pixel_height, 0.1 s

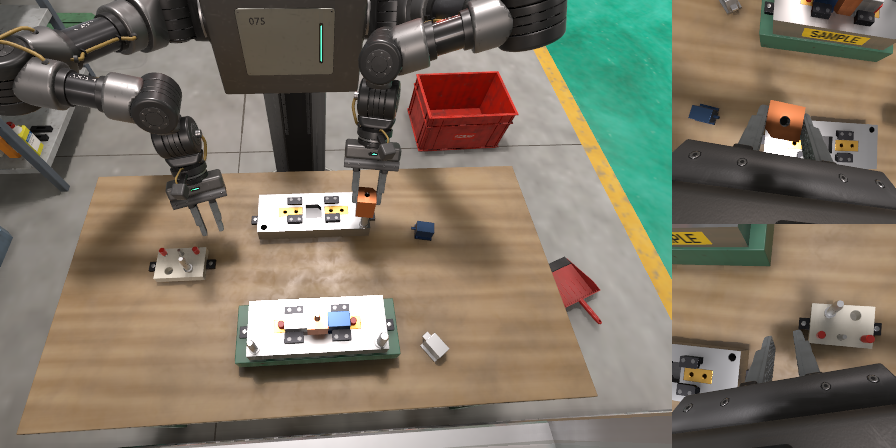R -252 723 397, 17 87 -47, -94 0 -34, 25. L 90 661 443, -4 86 -51, -100 0 7, 40. Camera 836, 3 87 49, 100 -3 0

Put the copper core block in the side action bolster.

R188231103500524500500 L340191169500492500460
